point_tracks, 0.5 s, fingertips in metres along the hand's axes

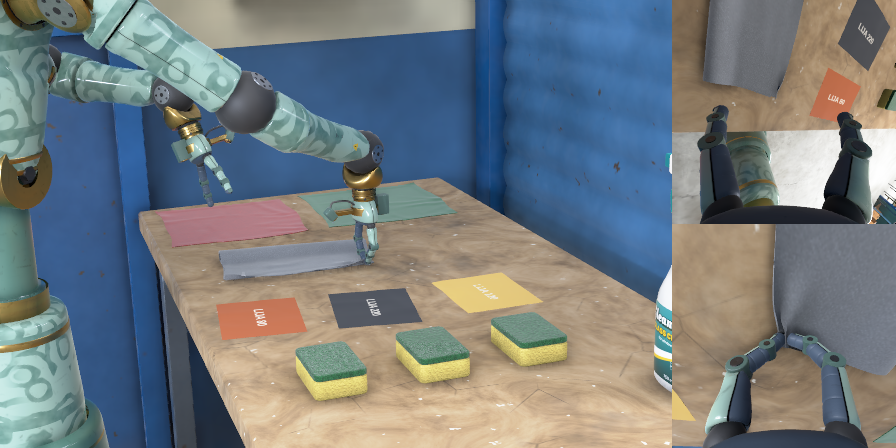R 49 54 1777, 5 96 28, -44 -23 87, 0, tips 0 -4 96, 0 7 96. L -181 -45 1729, 40 92 -1, 38 -18 -91, 83, tips 0 49 96, 0 -50 97. Camera 1417, -4 -96 -28
0: (362.6, 183.7, 1.743)
1: (368.6, 258.5, 1.768)
2: (362.8, 255.3, 1.786)
3 thumb: (0.000, -0.004, 0.096)
4 index: (0.000, 0.007, 0.096)
10: (186.3, 122.9, 1.731)
11: (227.4, 187.0, 1.683)
12: (208.2, 200.6, 1.776)
13 thumb: (0.000, 0.049, 0.096)
14 index: (0.000, -0.050, 0.097)

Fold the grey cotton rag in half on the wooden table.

0: (364.3, 180.1, 1.745)
1: (370.2, 255.0, 1.770)
2: (364.3, 251.8, 1.788)
3 thumb: (0.000, 0.005, 0.091)
4 index: (0.000, -0.007, 0.090)
10: (186.7, 123.0, 1.731)
11: (227.8, 187.0, 1.683)
12: (208.5, 200.6, 1.776)
13 thumb: (0.000, 0.050, 0.097)
